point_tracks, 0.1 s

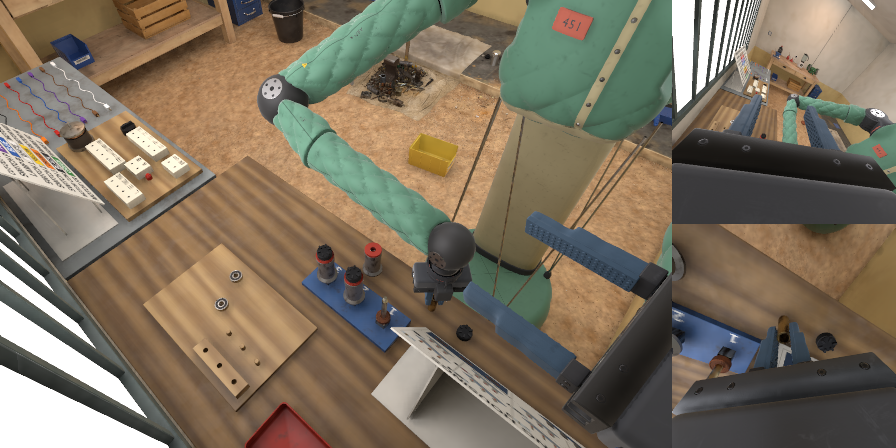R 219 167 911, 5 61 79, 100 -2 -5, 17. L 125 29 288, -65 -52 56, 70 -70 16, 60. Base. Camera 888, -5 -61 -79
0: (441.8, 270.1, 0.815)
1: (425.0, 298.1, 0.911)
2: (441.7, 297.8, 0.910)
10: (711.0, 391.0, 0.220)
11: (547.4, 224.2, 0.294)
12: (476.4, 305.2, 0.281)
base: (0.000, 0.000, 0.000)

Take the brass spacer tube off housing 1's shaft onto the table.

0: (441.1, 271.8, 0.821)
1: (428.1, 299.5, 0.916)
2: (437.3, 299.4, 0.915)
10: (711.5, 391.0, 0.220)
11: (547.7, 224.2, 0.294)
12: (476.7, 305.2, 0.281)
